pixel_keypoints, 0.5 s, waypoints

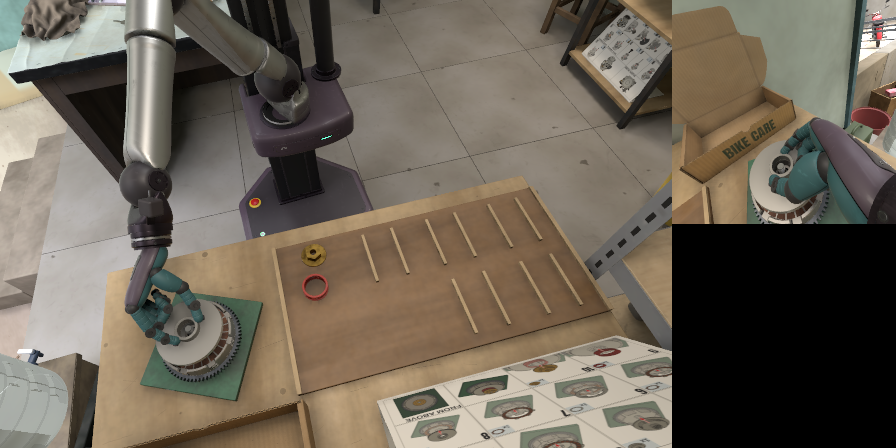R -242 165 622, 62 74 25, -64 67 -37, 20, tips 16 23 124, 15 70 125, 6 45 63, -10 43 56, -22 42 51. Camera 689, -6 -53 -84

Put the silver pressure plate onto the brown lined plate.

R294576512356645506344662516t500510498i501489498m500500500r500500500l500500500
